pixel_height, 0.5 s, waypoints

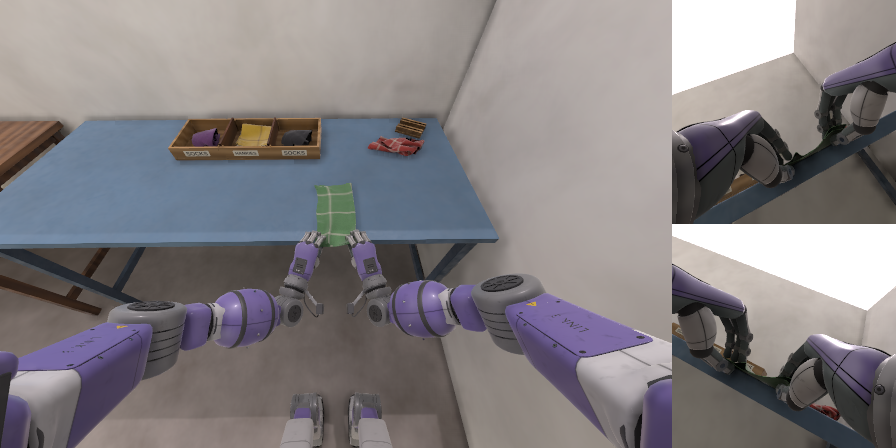R 42 594 364, -30 47 83, -8 -88 46, 0, tips 16 43 121, 21 56 124, 4 60 123, -13 58 122. L -45 594 363, 31 47 83, -9 88 -46, 7, tips 15 -36 124, 21 -58 125, 4 -58 125, -12 -58 122. Base. Head 0 54. Camera 601, 0 81 59, 100 0 0

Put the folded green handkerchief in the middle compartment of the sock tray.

R349240011498500501501t500499501i500498500m500500501r500498500 L320241011499500500493t500494500i500509501m500510501r500510500 B500500500 E500500
